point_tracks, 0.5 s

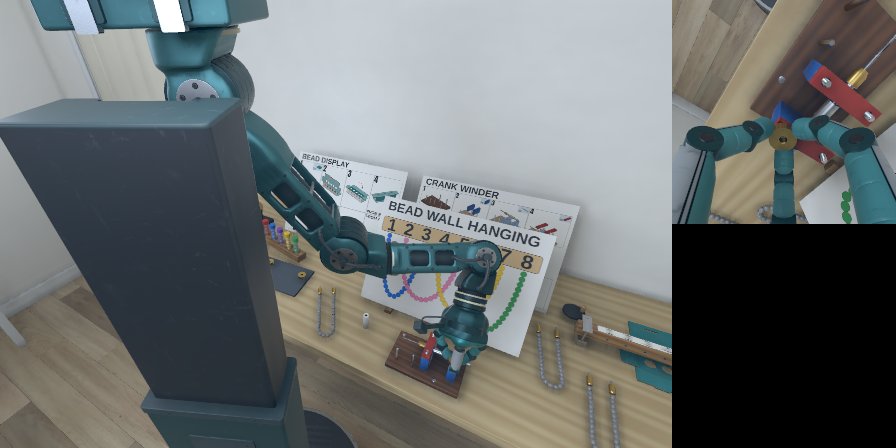R 257 293 732, 3 83 55, 40 -52 76, 20, tips 0 -19 153, 15 8 152, -16 9 153. Base. Camera 738, -3 -83 -56
0: (463.9, 321.2, 0.666)
1: (452.5, 366.1, 0.717)
2: (454.9, 351.1, 0.747)
3: (0.000, -0.019, 0.153)
4: (0.015, 0.008, 0.152)
5: (-0.016, 0.009, 0.153)
base: (0.000, 0.000, 0.000)

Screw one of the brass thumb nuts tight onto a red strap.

0: (464.1, 321.9, 0.664)
1: (459.2, 368.6, 0.712)
2: (448.8, 349.8, 0.750)
3: (0.000, -0.023, 0.153)
4: (0.018, 0.011, 0.152)
5: (-0.020, 0.011, 0.153)
